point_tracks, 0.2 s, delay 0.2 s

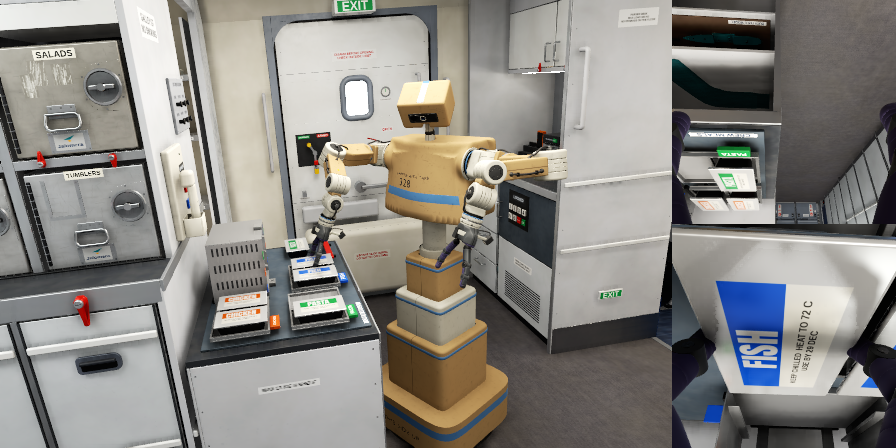R -86 138 1757, -31 92 22, 16 28 -94, 85, tips 0 -53 146, 0 48 147. L 331 141 1345, -32 93 18, 25 27 -93, 126, tips 0 75 146, 0 -74 147. Base. Camera 713, -8 -95 -30
0: (322.0, 230.3, 1.730)
1: (310.7, 254.7, 1.806)
2: (313.9, 264.7, 1.707)
3: (0.000, -0.053, 0.146)
4: (0.000, 0.048, 0.147)
10: (464.8, 233.5, 1.323)
11: (462.2, 281.6, 1.277)
12: (437.8, 263.0, 1.413)
13: (0.000, 0.075, 0.146)
14: (0.000, -0.074, 0.147)
base: (0.000, 0.000, 0.000)

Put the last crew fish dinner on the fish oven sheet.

0: (322.1, 231.2, 1.732)
1: (310.8, 255.2, 1.811)
2: (314.2, 265.8, 1.706)
3: (0.000, -0.056, 0.146)
4: (0.000, 0.052, 0.147)
10: (464.7, 233.4, 1.323)
11: (462.1, 281.5, 1.277)
12: (437.8, 263.0, 1.413)
